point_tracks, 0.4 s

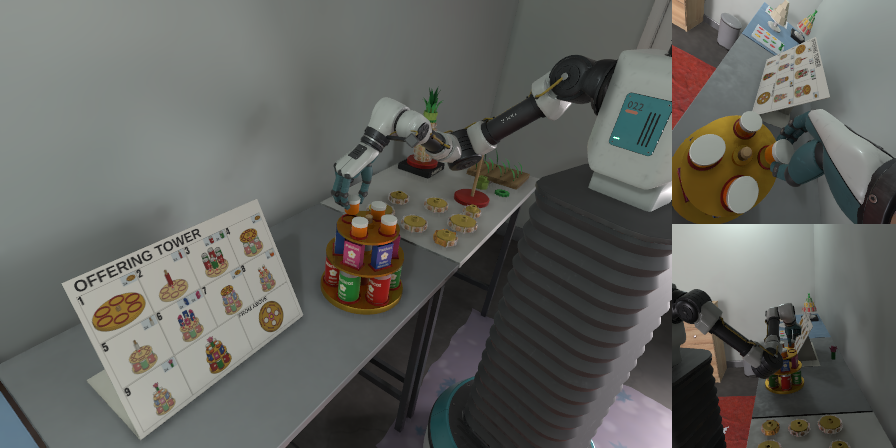R 40 -56 1052, -6 86 50, -81 25 -53, 29, tips 15 24 124, 23 68 125, 6 68 125, -10 43 56, -22 42 51. Base. Camera 721, 6 -86 -50
0: (355.6, 153.8, 0.992)
1: (359.1, 197.9, 1.065)
2: (343.3, 202.3, 1.039)
3: (0.015, 0.024, 0.124)
4: (0.023, 0.068, 0.125)
5: (0.006, 0.068, 0.125)
6: (-0.010, 0.043, 0.056)
7: (-0.022, 0.042, 0.051)
base: (0.000, 0.000, 0.000)

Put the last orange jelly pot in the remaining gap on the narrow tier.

0: (354.8, 155.9, 0.996)
1: (356.0, 200.3, 1.066)
2: (345.2, 203.4, 1.048)
3: (0.016, 0.037, 0.122)
4: (0.023, 0.062, 0.124)
5: (0.006, 0.061, 0.123)
6: (-0.010, 0.042, 0.056)
